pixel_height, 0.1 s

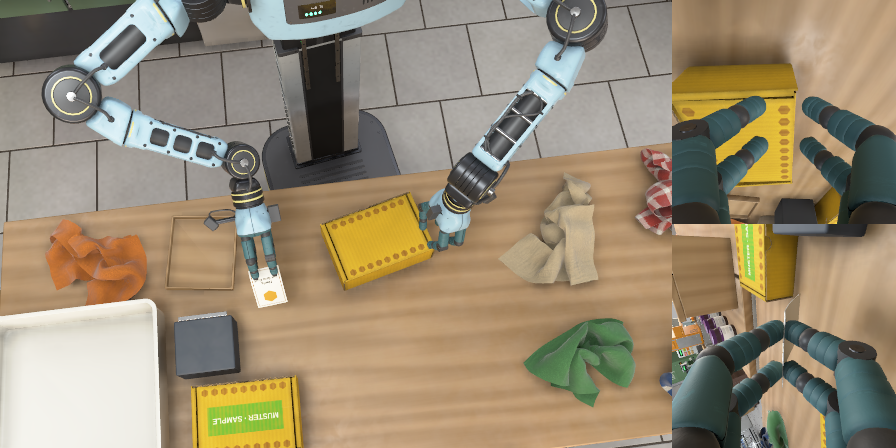R -162 1243 339, 17 58 -80, -12 82 56, 0, tips 19 -6 131, 19 6 131, -19 5 131, -19 -7 130. L 182 1280 426, -18 98 -13, 34 -6 -94, 26, tips 19 21 131, 19 -21 131, -19 -21 131, -19 21 131. Base. Camera 1411, -2 94 33, 100 2 0

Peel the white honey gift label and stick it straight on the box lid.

R302251166500494500500t500507497i500492497m500493497r500507497 L435231131500500500499t500500500i500500500m500500500r500500500 B500500500
